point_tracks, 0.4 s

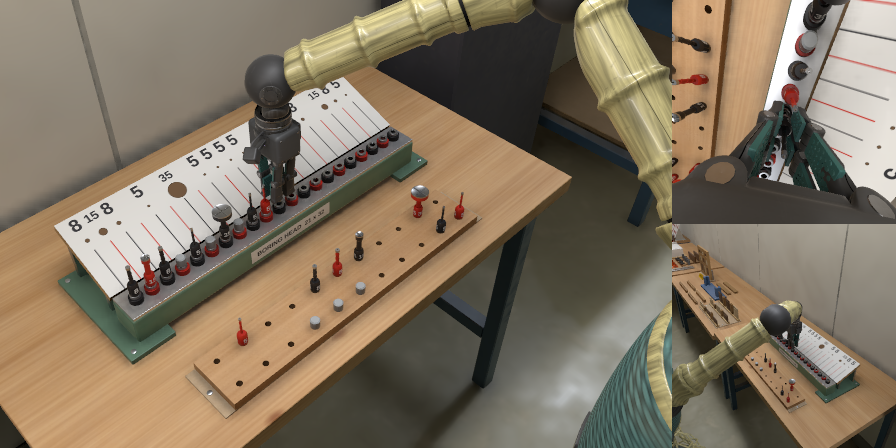R -108 -69 1362, -1 71 70, -70 -51 51, 13. Base. Camera 1043, 0 -71 -70
0: (273.5, 134.4, 1.278)
1: (282.7, 190.2, 1.354)
2: (270.9, 181.6, 1.370)
base: (0.000, 0.000, 0.000)

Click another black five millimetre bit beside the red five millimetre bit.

0: (273.8, 136.0, 1.280)
1: (280.6, 189.9, 1.359)
2: (273.4, 184.6, 1.369)
